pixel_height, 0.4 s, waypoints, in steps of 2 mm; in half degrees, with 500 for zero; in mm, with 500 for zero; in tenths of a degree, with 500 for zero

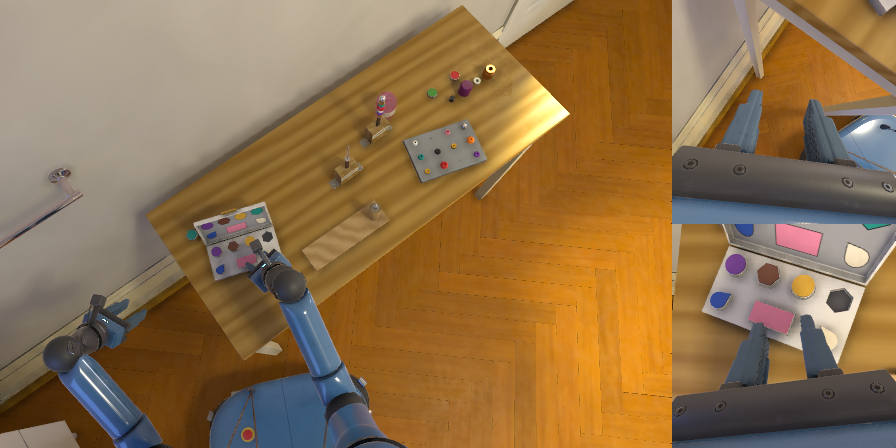R -199 1244 260, -46 79 42, 67 0 74, 34. L -508 1240 131, 26 83 49, 88 0 -48, 44. Base. Camera 2089, 1 96 28, 100 -1 0

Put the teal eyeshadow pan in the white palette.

R283278420500502500500 L142286429499534501500 B500500500
